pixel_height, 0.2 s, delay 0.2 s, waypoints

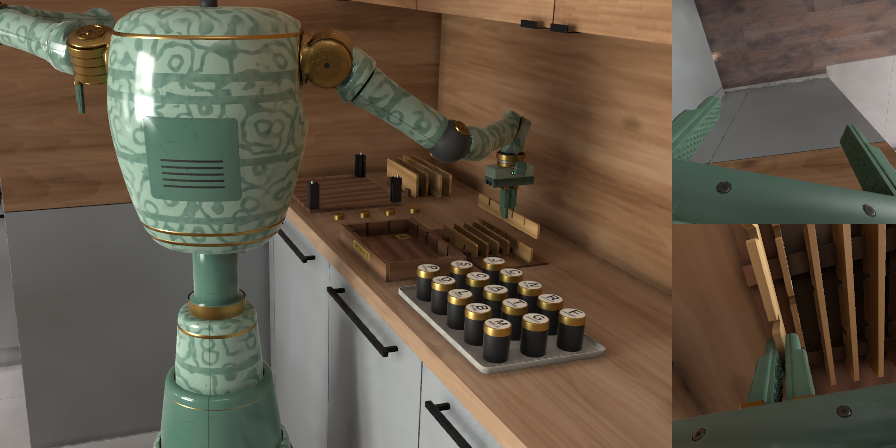R 429 589 1981, 1 100 0, -95 1 -31, 5. L -596 371 2157, 0 100 0, -100 0 6, 110. Base. Camera 674, 0 30 95, 100 -1 0

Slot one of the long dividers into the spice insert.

R475211093499500501495 L104108304 B500500500
